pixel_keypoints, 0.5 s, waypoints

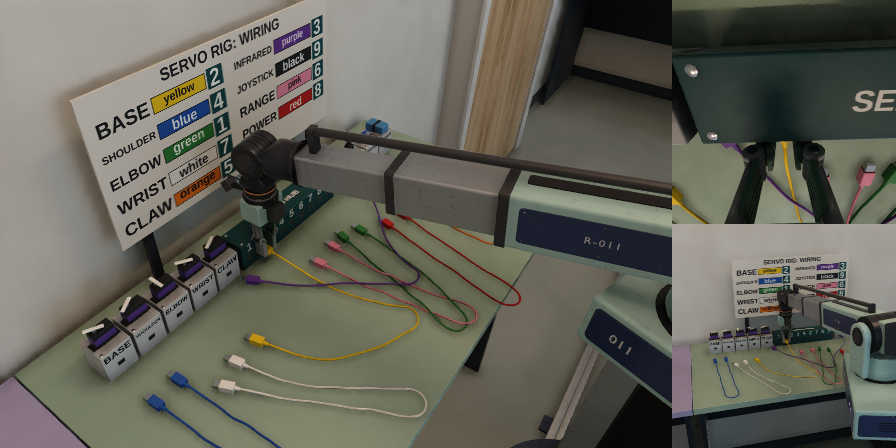R -147 45 1124, -1 76 65, 59 -53 62, 15. Base. Camera 1608, 1 -76 -65

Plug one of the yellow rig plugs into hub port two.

R426465499423540496438522502 B500500500
